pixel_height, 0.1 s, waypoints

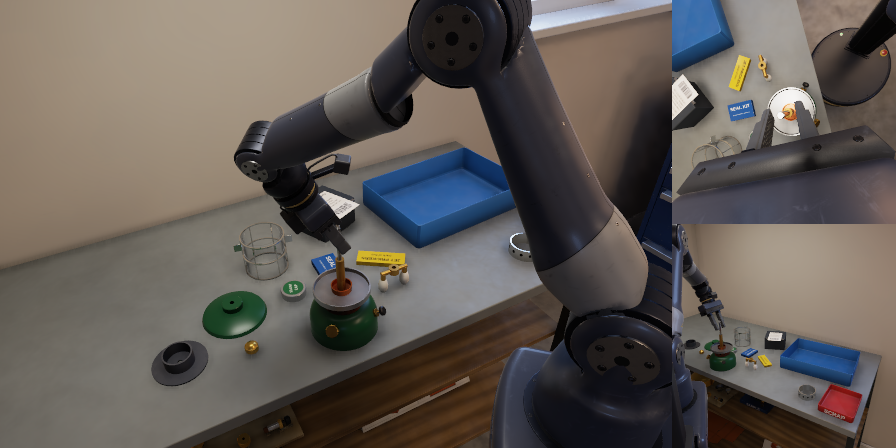R -25 497 670, 42 88 21, 43 0 -90, 32. Base. Camera 710, -3 57 82, 100 6 0

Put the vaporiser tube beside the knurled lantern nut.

R337254178500500501500 B500500500
